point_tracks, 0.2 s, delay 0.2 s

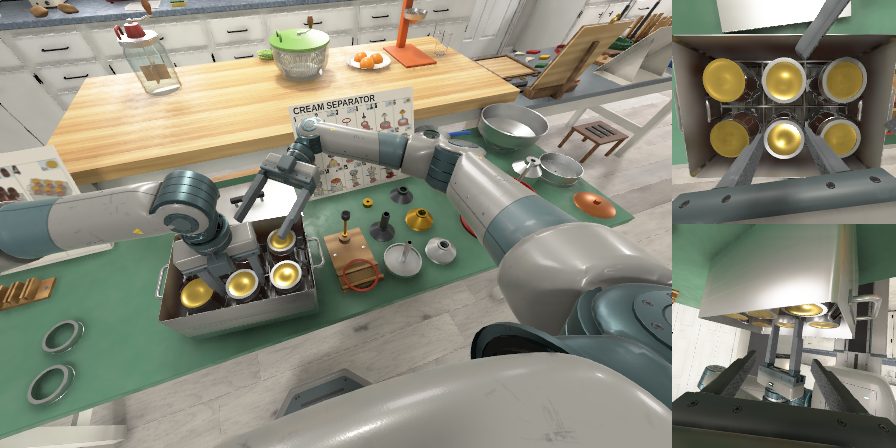R -162 1 548, -40 85 -33, 91 33 -26, 100. L -207 129 558, 0 61 79, 93 -28 22, 73. Base. Camera 653, 0 -61 -79
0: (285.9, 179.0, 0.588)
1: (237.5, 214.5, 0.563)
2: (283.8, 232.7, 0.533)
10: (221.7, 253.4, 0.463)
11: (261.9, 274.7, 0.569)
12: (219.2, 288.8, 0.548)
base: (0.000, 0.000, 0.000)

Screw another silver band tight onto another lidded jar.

0: (285.8, 179.0, 0.588)
1: (237.4, 214.4, 0.563)
2: (283.7, 232.7, 0.533)
10: (221.7, 253.6, 0.464)
11: (265.2, 273.9, 0.571)
12: (215.5, 290.0, 0.547)
